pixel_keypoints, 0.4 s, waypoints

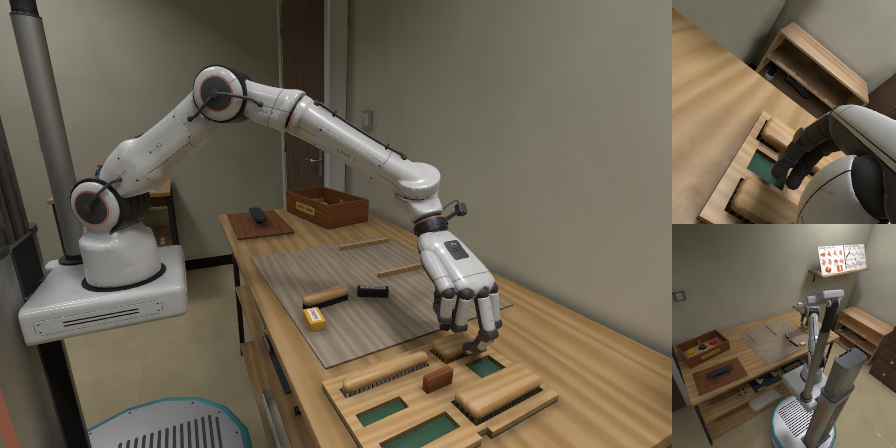R 235 205 649, -1 96 29, 43 27 -86, 50, tips 21 31 177, 33 102 178, 9 102 178, -14 57 93, -30 56 82. Base. Camera 440, 1 -96 -29

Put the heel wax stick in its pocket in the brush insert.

R629571499610643496635671503t500500500i500500500m500500500r500500501l500499502 B500500500
